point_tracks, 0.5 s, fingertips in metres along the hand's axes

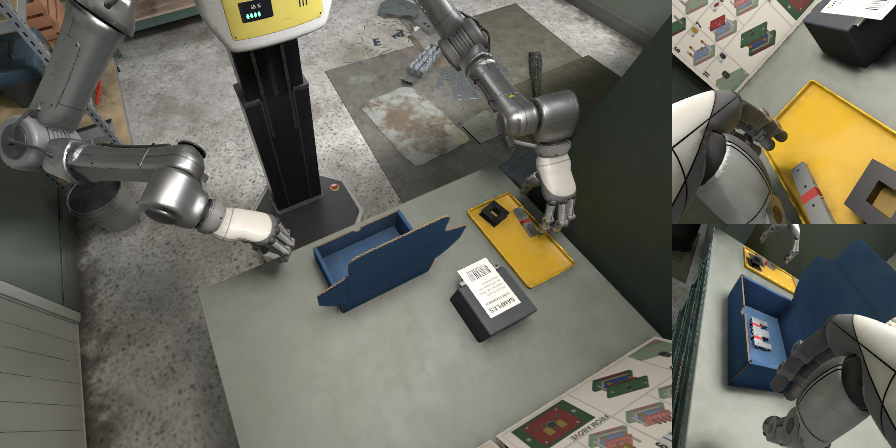R -135 51 713, 17 56 81, 98 -5 -17, 24, tips 15 30 134, 25 70 135, 7 71 135, -11 71 131. L 480 -35 810, 11 49 87, -25 -83 50, 96, tips 10 5 134, 25 -107 136, 6 -107 136, -11 -107 131. Base. Camera 766, -3 -51 -86
0: (250.9, 214.8, 0.615)
1: (262.1, 247.5, 0.717)
2: (281.8, 246.7, 0.709)
3 thumb: (0.015, 0.030, 0.134)
4 index: (0.025, 0.070, 0.135)
5 middle: (0.007, 0.071, 0.135)
6 ring: (-0.011, 0.071, 0.131)
10: (555.7, 178.7, 0.707)
11: (520.4, 189.9, 0.839)
12: (546.3, 228.4, 0.782)
13 thumb: (0.010, 0.005, 0.134)
14 index: (0.025, -0.107, 0.136)
15 middle: (0.006, -0.107, 0.136)
16 ring: (-0.011, -0.107, 0.131)
base: (0.000, 0.000, 0.000)

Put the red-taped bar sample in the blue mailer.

0: (250.8, 214.6, 0.615)
1: (262.1, 247.4, 0.717)
2: (281.8, 246.6, 0.709)
4 index: (0.024, 0.070, 0.135)
10: (548.7, 187.7, 0.731)
11: (515.6, 197.4, 0.864)
12: (541.0, 235.0, 0.806)
14 index: (0.025, -0.106, 0.136)
15 middle: (0.006, -0.107, 0.135)
